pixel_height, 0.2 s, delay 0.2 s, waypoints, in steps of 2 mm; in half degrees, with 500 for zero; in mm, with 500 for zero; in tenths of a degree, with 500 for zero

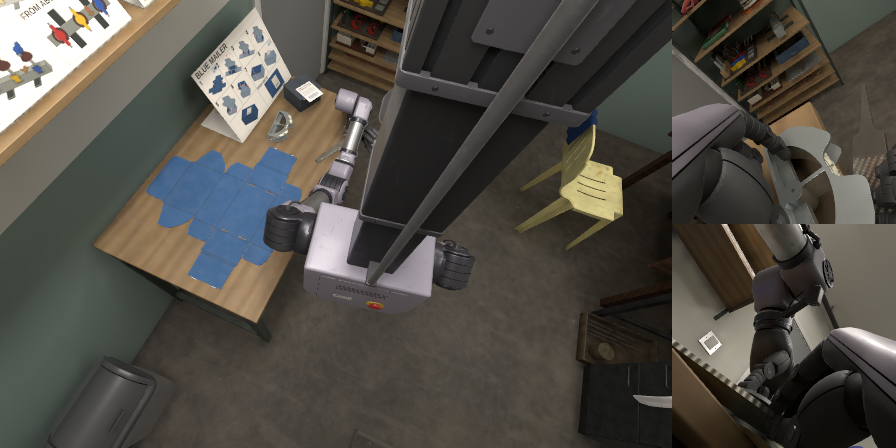R 217 1102 930, -65 6 76, -9 -100 0, 0, tips 15 39 124, 21 53 125, 5 54 125, -11 54 121, -29 50 109. L 167 1085 992, 1 100 1, -25 1 -97, 51, tips 16 -2 126, 25 -92 127, 5 -44 73, -11 -40 65, -27 -38 58. Base. Camera 1940, 9 90 42, 99 -10 0

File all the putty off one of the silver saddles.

R356135419499501500500t507536480i498478489m500491495r500496498l500500500 L348120423501500500509t499506499i500495500m500500499r500500499l500500500 B500500500
